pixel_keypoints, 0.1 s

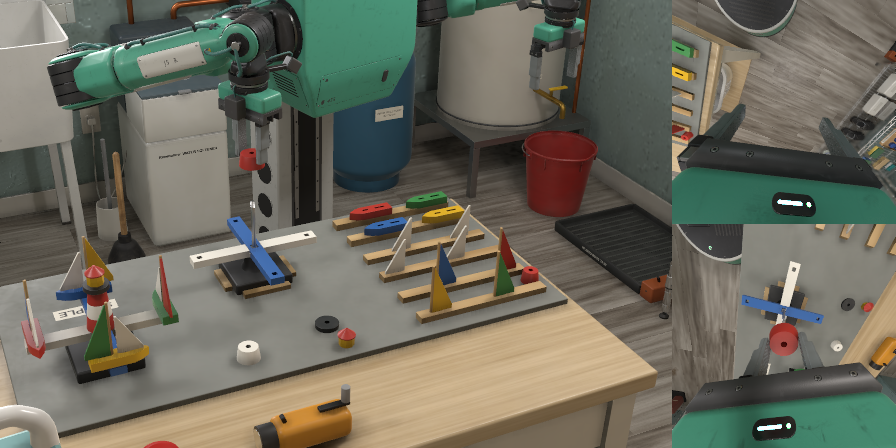R -148 -126 1736, -1 88 48, 75 32 -58, 42. L 464 -313 2111, -1 87 49, 78 -30 54, 110. Base. Camera 1833, 1 -88 -48

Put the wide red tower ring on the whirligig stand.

R413308504405397502425410505 L721199500 B500500500
